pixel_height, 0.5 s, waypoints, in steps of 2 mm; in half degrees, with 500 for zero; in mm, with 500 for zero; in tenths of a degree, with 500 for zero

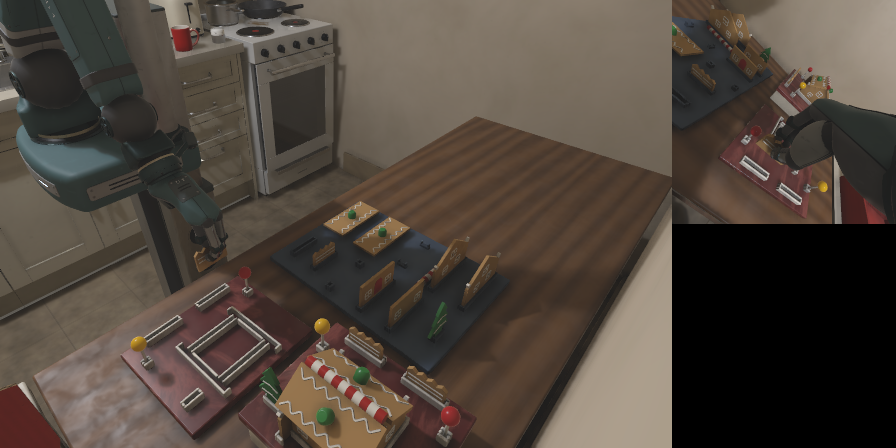R -209 469 541, 3 100 -2, 76 -4 -65, 1, tips 15 38 124, 24 54 125, 7 53 125. Base. Camera 1456, 0 61 79, 100 0 0

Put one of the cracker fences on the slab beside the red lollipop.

R207268475498498503499t501510496i499495498m499493497 B500500500
